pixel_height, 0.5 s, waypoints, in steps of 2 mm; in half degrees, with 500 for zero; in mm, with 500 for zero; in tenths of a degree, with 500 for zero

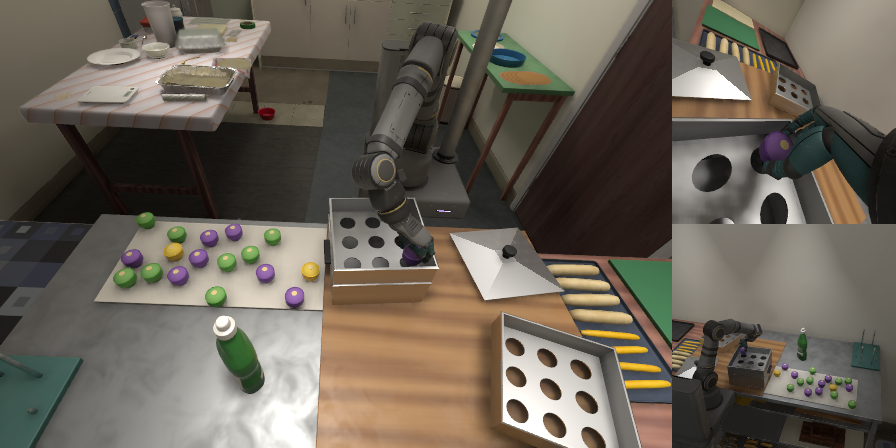R 192 524 415, 12 99 12, 73 0 -68, 26, tips 13 14 105, 13 68 105, 5 38 54. Base. Camera 1554, 3 73 68, 100 -4 0

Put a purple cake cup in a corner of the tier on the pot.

R410254508501502500486t500507499i500493500m500500500 B501500500
